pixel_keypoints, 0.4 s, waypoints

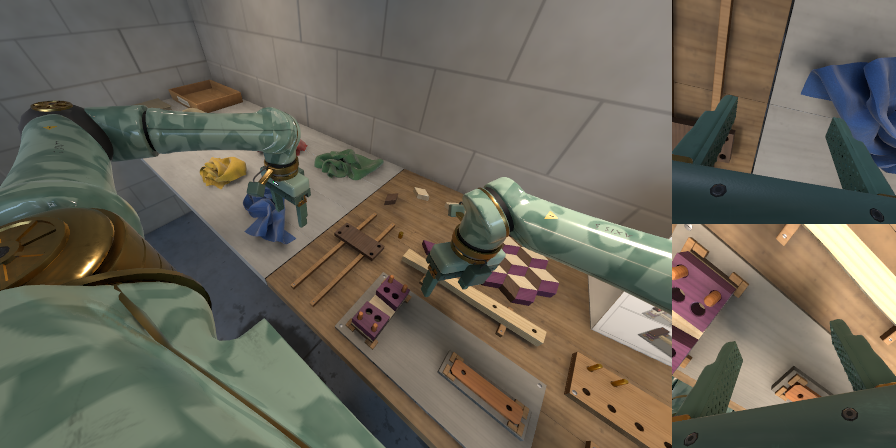R 223 126 487, -1 70 71, 98 -14 15, 74. L -112 -26 596, -1 70 72, -75 -47 45, 74. Base. Camera 554, 0 -69 -72

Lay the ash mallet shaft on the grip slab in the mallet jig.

R670530572630602531650564588 L447422500
